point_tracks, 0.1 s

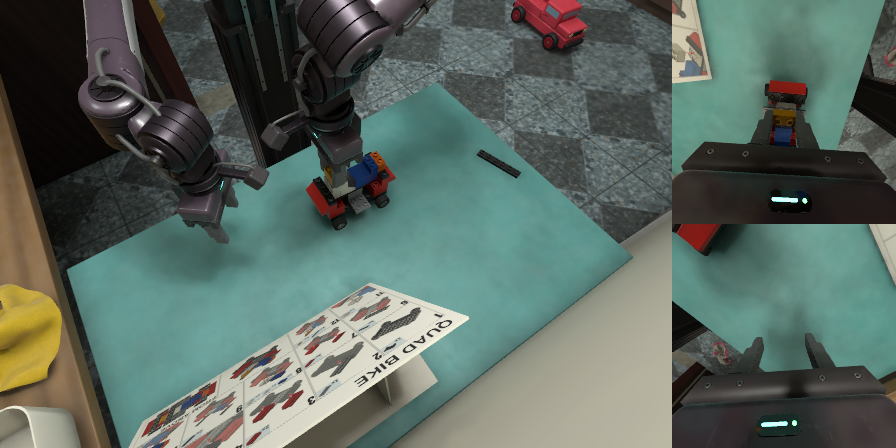R -186 -8 631, 3 47 88, -10 88 -46, 59. L -6 -88 631, 3 48 88, -50 -75 43, 31. Base. Camera 644, -2 -47 -88
0: (201.1, 177.6, 0.525)
1: (230.7, 198.4, 0.649)
2: (219.8, 239.4, 0.613)
10: (328.4, 119.9, 0.526)
11: (324.2, 160.7, 0.642)
12: (338.9, 181.4, 0.620)
base: (0.000, 0.000, 0.000)

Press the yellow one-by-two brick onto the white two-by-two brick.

0: (201.0, 177.6, 0.525)
1: (230.6, 198.4, 0.649)
2: (219.7, 239.4, 0.613)
10: (329.0, 119.5, 0.526)
11: (326.0, 162.4, 0.640)
12: (337.9, 179.0, 0.623)
